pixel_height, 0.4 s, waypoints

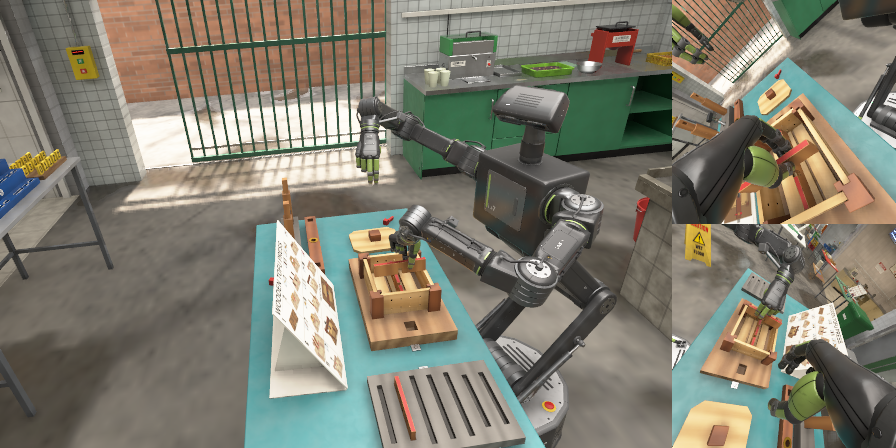R 90 596 1351, 0 100 0, -13 0 -99, 46, tips 15 16 124, 24 77 125, 6 77 125, -10 40 66, -21 39 59. L 169 748 1070, 0 100 -1, 11 -1 -99, 5, tips 15 -36 124, 24 -56 126, 7 -56 125, -10 -42 56, -22 -42 51. Base. Camera 903, -3 49 87, 100 6 0

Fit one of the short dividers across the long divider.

R373175307500500500501t500500500i500500500m500500500r500500500l500500500 L408269129499501503495t502484495i498509497m499509496r500500501l500500500 B500500500
